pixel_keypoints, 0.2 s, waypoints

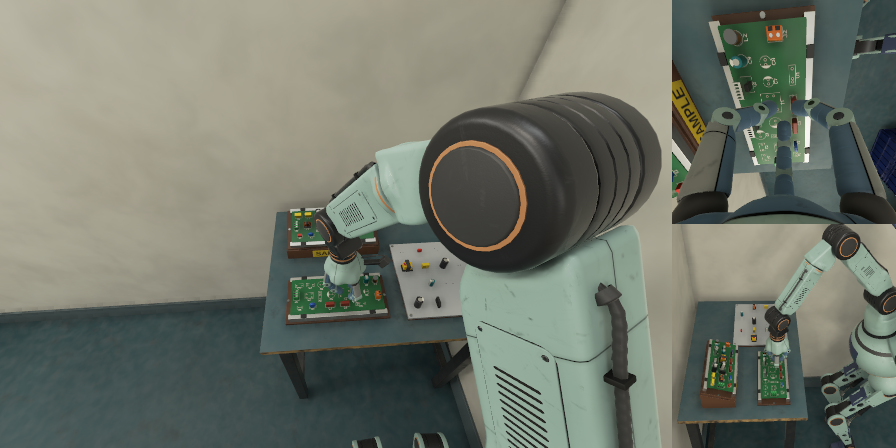R 30 168 687, 9 69 72, -51 65 -56, 20, tips 0 -18 146, 16 9 146, -16 9 147. Base. Camera 685, 0 -69 -73

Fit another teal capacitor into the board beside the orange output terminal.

R533548515535583510530596517t500499500i500500500m500500500 B500500500
